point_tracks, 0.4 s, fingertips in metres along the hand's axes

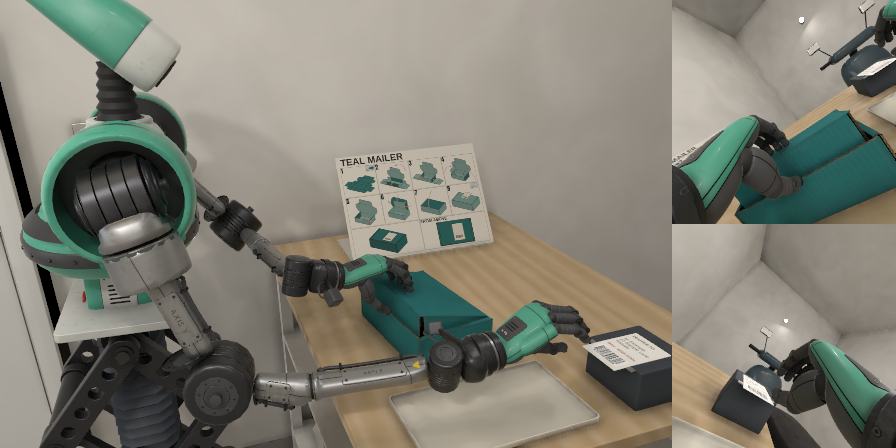R 370 183 884, 86 35 38, 43 -88 -17, 18, tips 15 31 125, 21 63 125, 4 63 126, -12 64 122, -28 66 110. L 124 145 1102, 62 62 48, -68 73 -7, 47, tips 16 -13 125, 21 -74 126, 4 -75 126, -12 -74 121, -27 -70 109. Base. Camera 624, -5 -94 -35
0: (509.4, 315.4, 0.839)
1: (558.5, 346.3, 0.887)
2: (570.3, 326.5, 0.881)
3 thumb: (0.015, 0.031, 0.125)
4 index: (0.021, 0.063, 0.125)
5 middle: (0.004, 0.063, 0.126)
6 ring: (-0.012, 0.064, 0.122)
7 little: (-0.028, 0.066, 0.110)
10: (361.1, 259.9, 1.044)
11: (385.2, 307.6, 1.099)
12: (407.7, 282.9, 1.104)
13 thumb: (0.016, -0.013, 0.125)
14 index: (0.021, -0.074, 0.126)
15 middle: (0.004, -0.075, 0.126)
16 ring: (-0.012, -0.074, 0.121)
17 little: (-0.027, -0.070, 0.109)
base: (0.000, 0.000, 0.000)

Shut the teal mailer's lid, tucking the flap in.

0: (509.5, 315.4, 0.839)
1: (558.6, 346.3, 0.888)
2: (570.4, 326.6, 0.881)
3 thumb: (0.015, 0.030, 0.125)
4 index: (0.021, 0.063, 0.126)
6 ring: (-0.012, 0.063, 0.122)
10: (366.5, 256.1, 1.047)
11: (379.4, 310.8, 1.096)
12: (408.5, 286.8, 1.108)
13 thumb: (0.016, -0.007, 0.124)
14 index: (0.021, -0.083, 0.126)
15 middle: (0.004, -0.084, 0.125)
16 ring: (-0.012, -0.083, 0.121)
17 little: (-0.027, -0.080, 0.109)
